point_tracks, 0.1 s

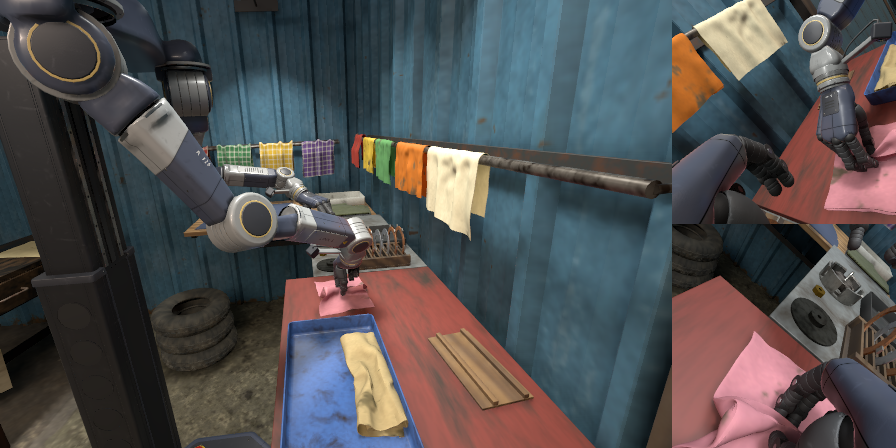R 20 195 929, 5 95 30, -18 -28 94, 4, tips 17 42 120, 23 61 124, 6 61 123, -10 40 61, -21 39 55. L -44 15 1056, 34 94 3, -70 23 68, 45, tips 15 -17 124, 24 -77 125, 6 -77 125, -10 -40 66, -21 -39 60. Base. Camera 1290, -5 -96 -29
0: (340.2, 251.9, 0.893)
1: (342.8, 292.4, 0.918)
2: (341.2, 288.4, 0.940)
3: (0.017, 0.042, 0.120)
4: (0.023, 0.061, 0.124)
5: (0.006, 0.061, 0.123)
6: (-0.010, 0.040, 0.061)
7: (-0.021, 0.039, 0.055)
10: (309.1, 193.1, 1.052)
11: (315.0, 229.7, 1.078)
12: (328.3, 225.4, 1.034)
13: (0.015, -0.017, 0.124)
14: (0.024, -0.077, 0.125)
15: (0.006, -0.077, 0.125)
16: (-0.010, -0.040, 0.066)
17: (-0.021, -0.039, 0.060)
base: (0.000, 0.000, 0.000)

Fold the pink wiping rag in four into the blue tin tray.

0: (339.9, 252.7, 0.893)
1: (343.2, 294.9, 0.908)
2: (340.3, 287.8, 0.948)
3: (0.016, 0.026, 0.124)
4: (0.024, 0.067, 0.126)
5: (0.006, 0.067, 0.126)
6: (-0.010, 0.040, 0.063)
7: (-0.021, 0.039, 0.059)
10: (309.2, 193.2, 1.052)
11: (315.1, 229.8, 1.078)
12: (328.4, 225.5, 1.034)
13: (0.015, -0.018, 0.124)
14: (0.023, -0.077, 0.125)
17: (-0.021, -0.039, 0.059)
